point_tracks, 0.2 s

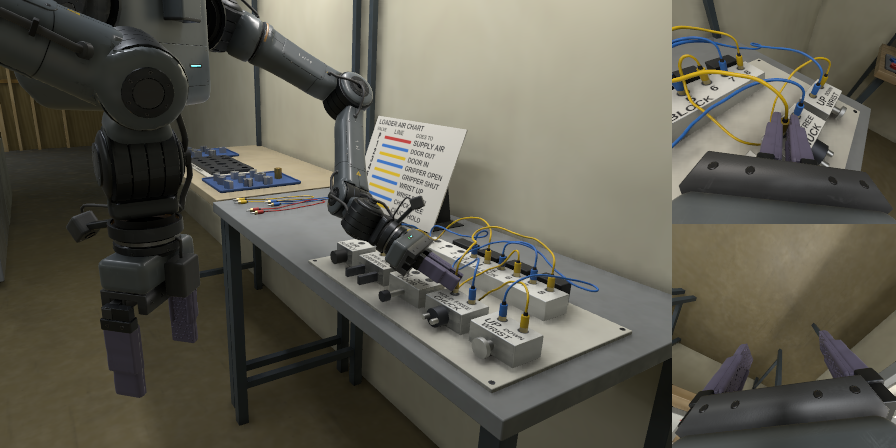R -188 139 544, -1 95 30, 23 -29 93, 94. L 216 103 947, 79 54 -30, -50 26 -83, 11. Base. Camera 456, 1 -95 -30
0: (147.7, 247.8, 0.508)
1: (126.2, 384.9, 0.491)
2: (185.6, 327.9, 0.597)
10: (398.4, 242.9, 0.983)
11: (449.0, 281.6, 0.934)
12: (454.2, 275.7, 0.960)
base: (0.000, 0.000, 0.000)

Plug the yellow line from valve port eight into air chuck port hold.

0: (147.3, 247.9, 0.507)
1: (125.8, 385.1, 0.491)
2: (185.3, 328.0, 0.596)
10: (397.1, 248.8, 0.988)
11: (447.7, 287.5, 0.945)
12: (451.1, 283.6, 0.961)
base: (0.000, 0.000, -0.001)
